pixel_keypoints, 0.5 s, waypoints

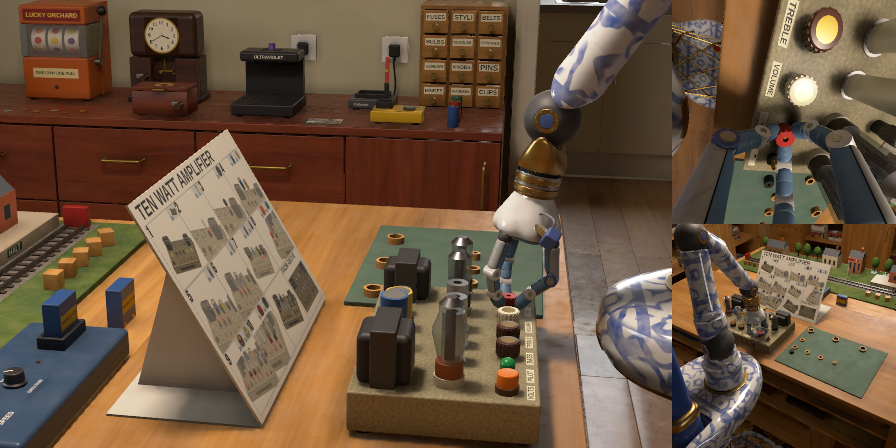R 237 100 1434, -17 94 28, -91 -26 31, 15, tips 0 -14 145, 13 9 146, -13 8 147. Base. Camera 594, 0 -96 -30

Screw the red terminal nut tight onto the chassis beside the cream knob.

R691484499674613496669604502t500510496i486490491m516488490 B500500500
